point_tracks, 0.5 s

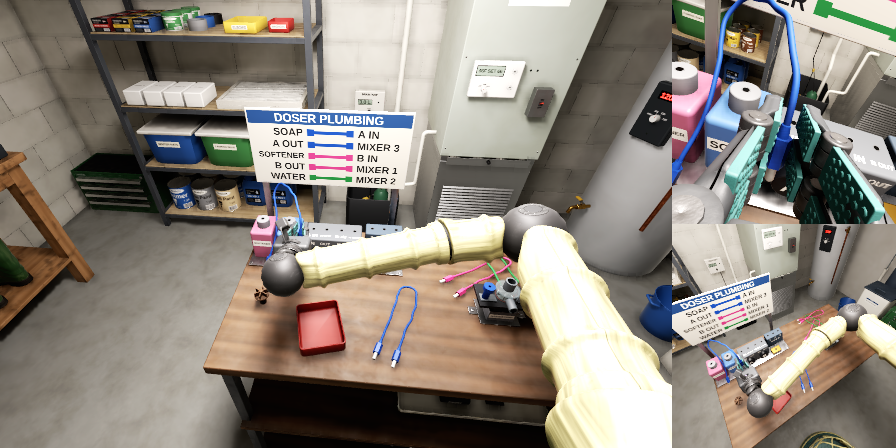R -96 23 870, 4 -34 94, 100 4 -3, 15. Camera 733, 0 -78 -63
0: (291.6, 250.5, 0.757)
1: (292.6, 231.5, 0.870)
2: (305.7, 232.0, 0.869)

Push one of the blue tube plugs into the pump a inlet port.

0: (301.3, 242.2, 0.846)
1: (304.9, 214.1, 0.940)
2: (311.8, 214.5, 0.939)
